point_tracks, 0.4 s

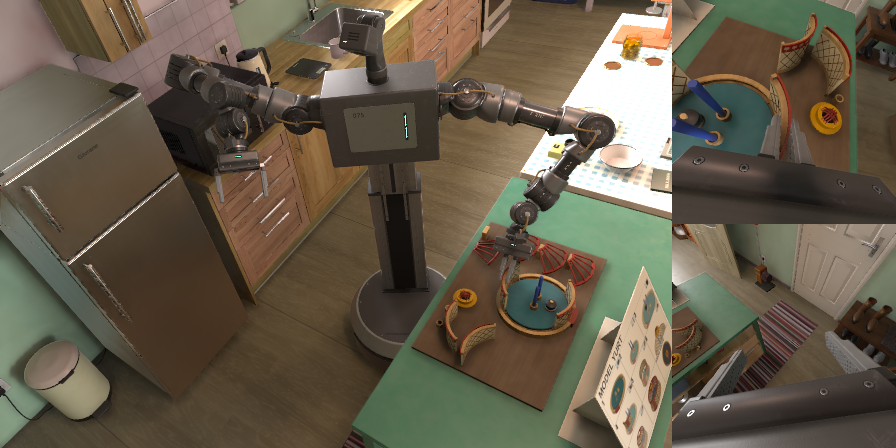R -256 -78 1420, 17 98 -10, -96 14 -23, 110. L 531 167 1610, -25 96 11, -85 -27 45, 11. Base. Camera 1437, -15 -70 -70
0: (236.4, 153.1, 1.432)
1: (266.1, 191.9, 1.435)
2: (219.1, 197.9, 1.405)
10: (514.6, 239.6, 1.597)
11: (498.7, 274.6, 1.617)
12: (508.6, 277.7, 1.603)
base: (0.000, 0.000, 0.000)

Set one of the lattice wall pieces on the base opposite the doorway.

10: (514.6, 240.7, 1.600)
11: (500.4, 276.1, 1.618)
12: (506.9, 278.2, 1.609)
